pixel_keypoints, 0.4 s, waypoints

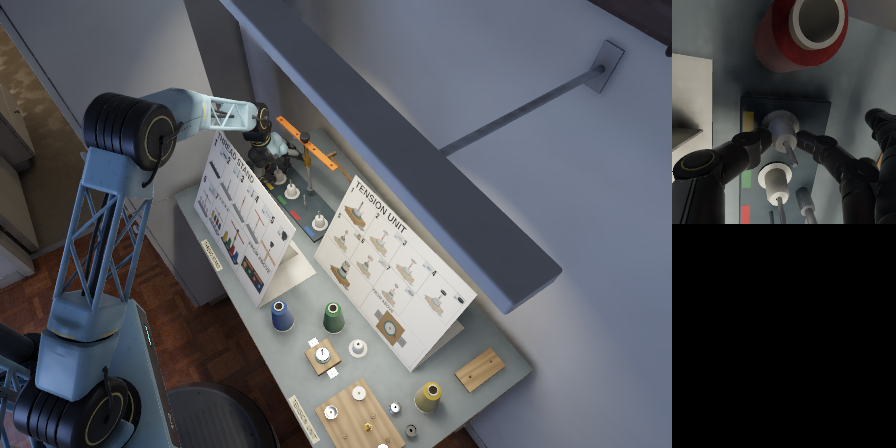R -186 -163 1450, 15 43 89, 74 -64 19, 22, tips 0 -24 176, 30 94 176, 0 21 178, -30 99 175. Base. Camera 1982, -2 -55 -83

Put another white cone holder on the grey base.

R431390500435431499447415501t500493500i500504498m500507500r500503499 B500500500
